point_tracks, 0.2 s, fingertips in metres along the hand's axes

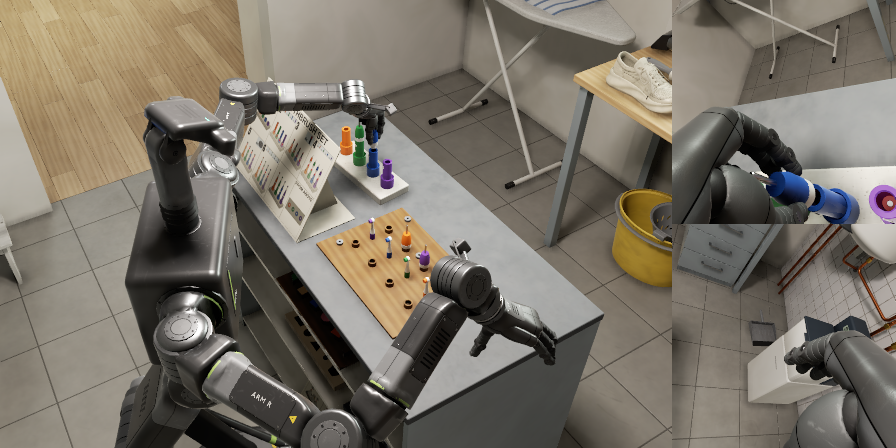R 299 215 1240, 3 74 68, 100 -5 1, 96, tips 15 -12 123, 21 106 124, 4 106 125, -13 107 122, -28 104 102. L 108 -252 2083, 3 73 68, -44 62 -65, 19, tips 15 -27 125, 24 -60 126, 6 -61 125, -10 -43 56, -22 -42 51. Base. Camera 1398, -3 -73 -68
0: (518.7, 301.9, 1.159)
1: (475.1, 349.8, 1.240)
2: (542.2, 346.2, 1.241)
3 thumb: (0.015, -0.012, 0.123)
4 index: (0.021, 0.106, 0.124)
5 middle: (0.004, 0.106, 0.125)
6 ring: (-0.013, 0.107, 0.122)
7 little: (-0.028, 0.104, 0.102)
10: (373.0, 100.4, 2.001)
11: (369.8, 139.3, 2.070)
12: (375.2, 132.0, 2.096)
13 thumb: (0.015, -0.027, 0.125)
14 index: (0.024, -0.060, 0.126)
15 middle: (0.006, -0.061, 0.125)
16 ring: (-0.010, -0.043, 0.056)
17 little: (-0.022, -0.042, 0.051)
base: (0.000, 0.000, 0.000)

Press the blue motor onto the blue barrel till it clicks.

0: (518.7, 302.0, 1.159)
1: (475.0, 349.9, 1.239)
2: (542.2, 346.3, 1.241)
10: (372.8, 100.6, 2.001)
11: (370.7, 138.1, 2.075)
12: (374.0, 133.6, 2.091)
13 thumb: (0.017, -0.040, 0.122)
14 index: (0.022, -0.052, 0.123)
15 middle: (0.006, -0.057, 0.123)
16 ring: (-0.010, -0.044, 0.055)
17 little: (-0.021, -0.041, 0.051)
